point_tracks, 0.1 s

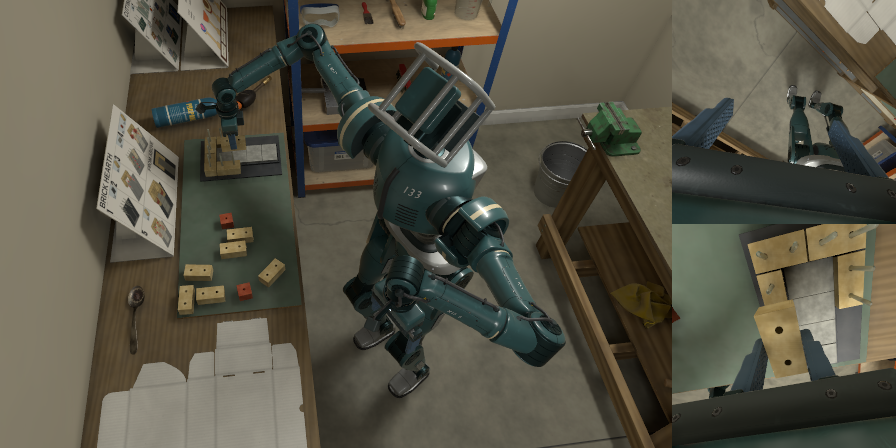R -337 -273 1842, -1 59 80, -15 -80 59, 38. L 123 220 1209, -2 59 80, -56 -67 48, 110. Base. Camera 1478, 2 -59 -80
0: (227.1, 112.2, 1.745)
1: (232.6, 146.1, 1.825)
2: (231.9, 133.5, 1.859)
10: (398.5, 298.1, 1.113)
11: (374.3, 302.7, 1.241)
12: (411.1, 348.7, 1.178)
base: (0.000, 0.000, 0.000)

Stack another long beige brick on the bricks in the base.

0: (215.5, 101.3, 1.772)
1: (221.3, 133.9, 1.856)
2: (221.0, 123.7, 1.884)
10: (398.3, 298.1, 1.113)
11: (374.3, 302.7, 1.241)
12: (411.0, 348.7, 1.178)
